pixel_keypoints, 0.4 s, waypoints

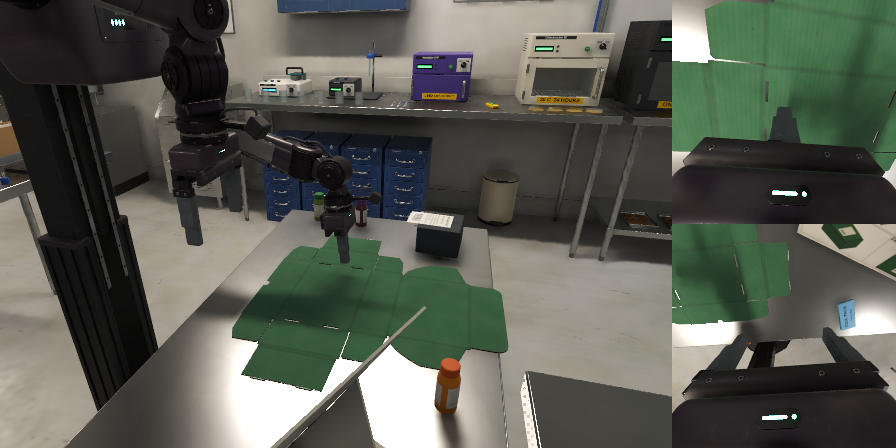R -180 -7 634, 1 91 42, -26 41 -87, 110. L 21 81 1012, 11 95 29, -27 31 -91, 0. Base. Camera 544, -1 -91 -42

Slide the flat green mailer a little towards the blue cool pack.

R369374500401468500357520499 L502494513507566512509561512 B500500500
